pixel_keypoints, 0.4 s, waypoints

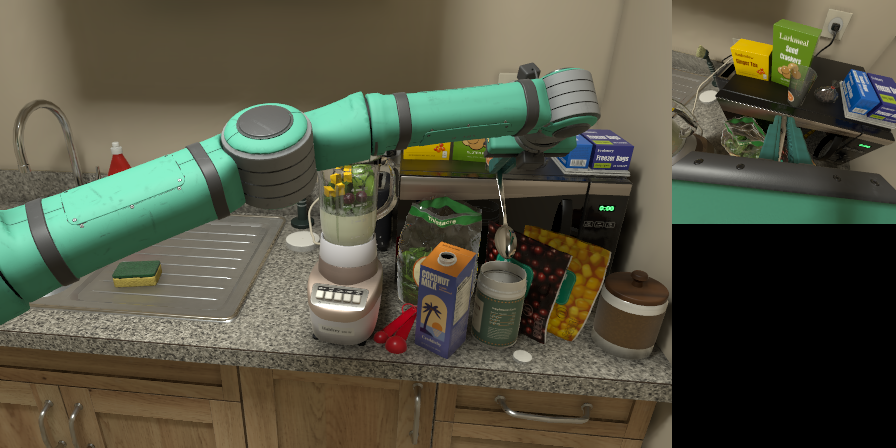R 301 -107 930, 1 18 98, 100 -1 -1, 12. Camera 618, -1 -90 -43

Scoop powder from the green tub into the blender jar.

R687411494658431497669430497
